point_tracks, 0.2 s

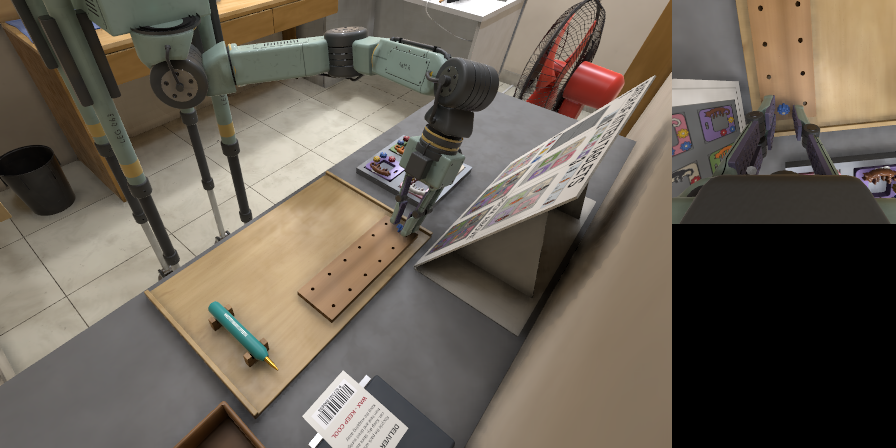R 127 -8 674, -26 80 54, -67 -55 49, 22. Base. Camera 520, 3 -69 -72
0: (430.2, 160.4, 0.609)
1: (412.9, 225.1, 0.663)
2: (395.2, 212.5, 0.684)
base: (0.000, 0.000, 0.000)

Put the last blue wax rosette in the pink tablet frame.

0: (430.2, 160.4, 0.609)
1: (410.4, 223.4, 0.666)
2: (397.4, 214.1, 0.681)
